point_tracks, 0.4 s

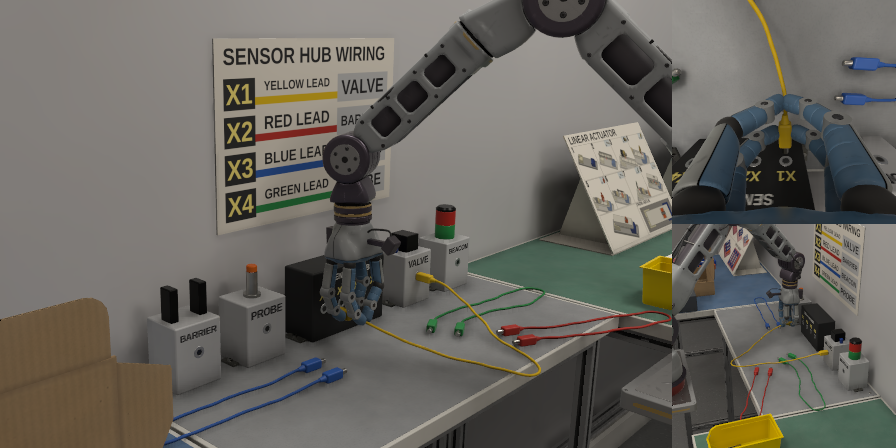R 30 142 1271, 2 98 21, -68 17 -71, 0, tips 19 -5 147, 18 6 147, -18 13 146, -18 -11 146. Camera 513, 1 -97 -24
0: (352.4, 238.5, 1.246)
1: (357.9, 309.9, 1.278)
2: (349.6, 313.0, 1.263)
3: (0.019, -0.005, 0.147)
4: (0.018, 0.006, 0.147)
5: (-0.018, 0.013, 0.146)
6: (-0.018, -0.011, 0.146)

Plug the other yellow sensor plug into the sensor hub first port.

0: (345.0, 236.7, 1.258)
1: (351.0, 307.7, 1.289)
2: (342.8, 310.7, 1.274)
3: (0.019, 0.021, 0.131)
4: (0.018, -0.030, 0.122)
5: (-0.018, -0.021, 0.126)
6: (-0.018, 0.021, 0.125)
